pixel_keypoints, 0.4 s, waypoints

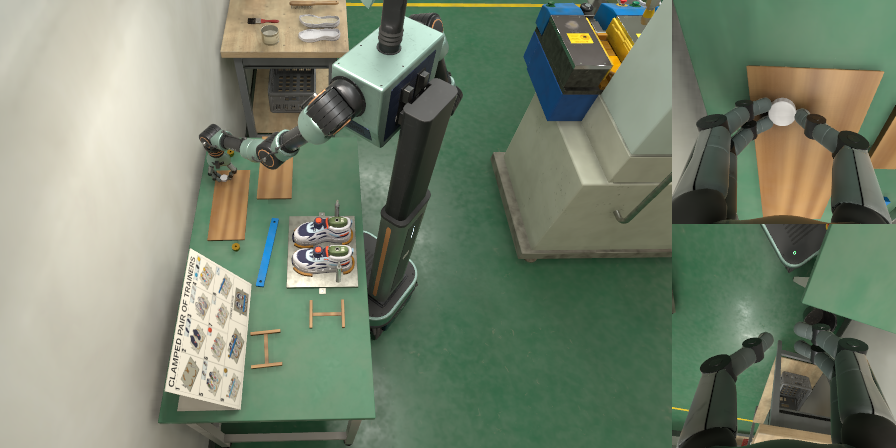R 133 -493 1874, -2 54 84, -93 31 -21, 22, tips 0 -20 146, 12 19 146, -12 19 146. L -458 -193 1827, -2 54 84, 100 -1 3, 24, tips 0 20 145, 12 -21 146, -12 -20 146. Base. Camera 2323, 2 -54 -84

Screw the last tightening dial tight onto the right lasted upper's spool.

R520290513524320514513327510t500492500i500508500m500508500 L381393490390423490384424491t500496499i500504498m500504499 B500500500
